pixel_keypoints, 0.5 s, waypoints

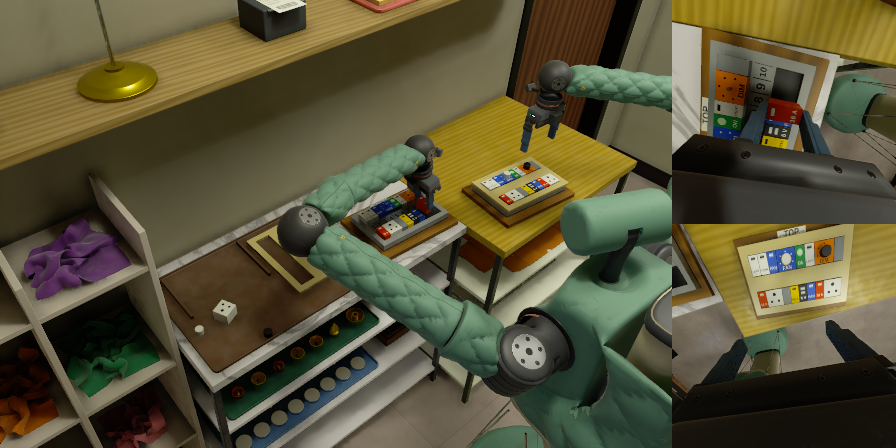R 596 -245 1814, 0 75 66, 81 -39 44, 110. L 267 -71 1869, 17 65 74, 58 54 -60, 44. Base. Camera 2130, 0 -75 -67

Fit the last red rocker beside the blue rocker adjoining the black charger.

R709322500685386500714364500 L583433509591480511579467507
